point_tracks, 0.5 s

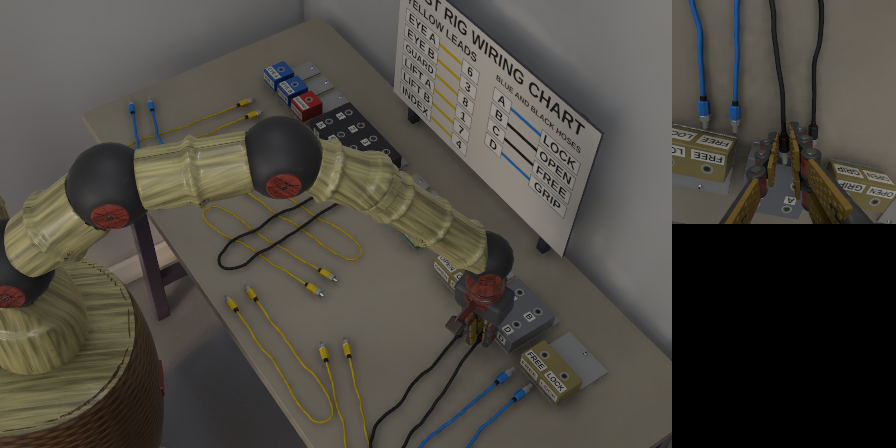R 264 202 1706, 9 53 84, -77 -49 40, 13. Base. Camera 1502, 1 -63 -78
0: (482.7, 303.4, 1.605)
1: (487.7, 338.6, 1.699)
2: (472.7, 329.0, 1.712)
base: (0.000, 0.000, 0.000)

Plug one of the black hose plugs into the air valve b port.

0: (485.6, 301.6, 1.595)
1: (485.9, 333.6, 1.694)
2: (477.3, 326.8, 1.702)
